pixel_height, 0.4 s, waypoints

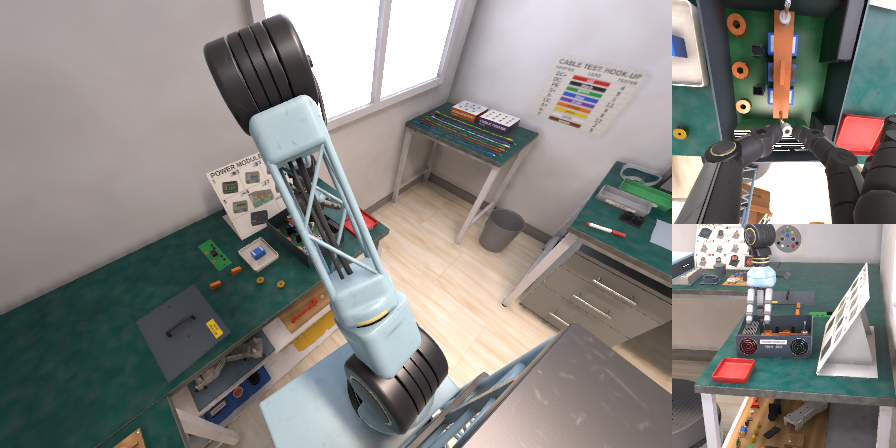R -95 736 705, 5 100 6, 69 -8 72, 11, tips 0 -14 175, 30 125 157, 0 20 180, -30 123 158. Camera 861, 0 73 69, 100 0 0

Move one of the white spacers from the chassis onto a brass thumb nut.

R288251113501554498489t500505499i500500500m500494498r500502498
